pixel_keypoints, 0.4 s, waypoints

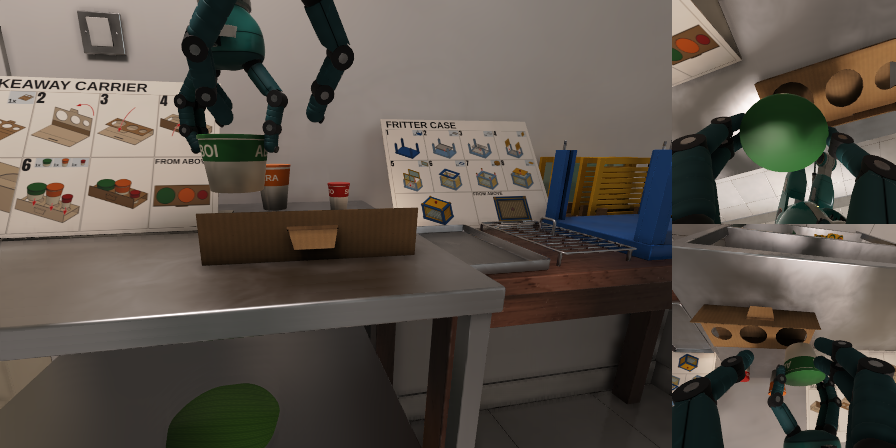R -59 -109 279, -16 73 66, -95 6 -30, 66, tips 0 -42 146, 12 41 147, -12 41 147. L -131 -108 395, 0 97 24, 98 5 -19, 79, tips 0 50 145, 12 -46 147, -12 -46 147. Base. Head 34 13. Camera 135, 0 -97 -23

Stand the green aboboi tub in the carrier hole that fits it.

R437097498478323496386316501t500500500i500500500m500500500 L406259521444407527384407512t500490500i500508500m500509500 E500500
